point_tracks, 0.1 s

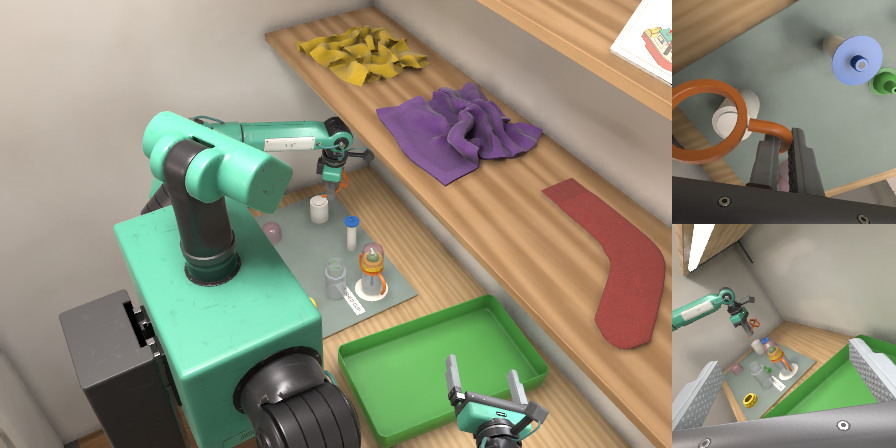R 256 257 1112, 0 -61 79, 94 27 20, 110. L -14 -84 1784, -8 71 70, -15 69 -71, 9. Base. Camera 1339, -1 -72 -69
0: (494.7, 429.1, 1.017)
1: (447.7, 361.4, 1.099)
2: (514.0, 378.0, 1.126)
10: (333.4, 160.0, 1.700)
11: (329.4, 196.5, 1.774)
12: (331.0, 189.8, 1.795)
base: (0.000, 0.000, 0.000)

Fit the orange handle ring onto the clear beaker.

0: (494.4, 429.3, 1.017)
1: (447.4, 361.5, 1.099)
2: (513.8, 378.0, 1.125)
10: (329.0, 163.5, 1.681)
11: (328.7, 200.5, 1.756)
12: (330.5, 194.3, 1.774)
